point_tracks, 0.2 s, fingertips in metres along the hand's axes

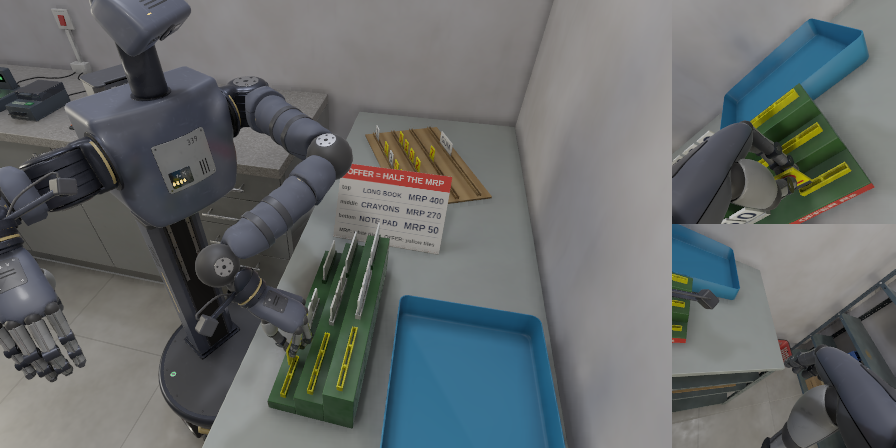R -387 155 574, 1 76 65, 61 51 -60, 96, tips 15 -12 123, 21 106 124, 4 106 125, -13 107 122, -28 104 102. L -87 236 774, 6 76 65, -98 -9 20, 0, tips 15 -39 124, 24 -52 126, 7 -54 125, -10 -43 56, -22 -42 51. Base. Camera 1641, -1 -76 -66
0: (19.2, 275.1, 0.496)
1: (55.6, 305.9, 0.609)
2: (72.6, 360.9, 0.539)
3 thumb: (0.015, -0.012, 0.123)
4 index: (0.021, 0.106, 0.124)
5 middle: (0.004, 0.106, 0.125)
6 ring: (-0.013, 0.107, 0.122)
7 little: (-0.028, 0.104, 0.102)
10: (280.0, 306.9, 0.696)
11: (284.6, 344.9, 0.776)
12: (294.6, 346.4, 0.772)
13 thumb: (0.015, -0.039, 0.124)
14 index: (0.024, -0.052, 0.126)
15 middle: (0.007, -0.054, 0.125)
16 ring: (-0.010, -0.043, 0.056)
17 little: (-0.022, -0.042, 0.051)
base: (0.000, 0.000, 0.000)

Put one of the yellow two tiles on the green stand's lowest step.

0: (19.4, 274.1, 0.495)
1: (55.7, 305.1, 0.608)
2: (72.8, 360.0, 0.538)
10: (280.2, 311.4, 0.701)
11: (284.6, 349.4, 0.780)
12: (294.8, 351.0, 0.775)
13 thumb: (0.017, -0.054, 0.119)
14 index: (0.022, -0.044, 0.123)
15 middle: (0.006, -0.049, 0.122)
16 ring: (-0.010, -0.043, 0.055)
17 little: (-0.021, -0.041, 0.051)
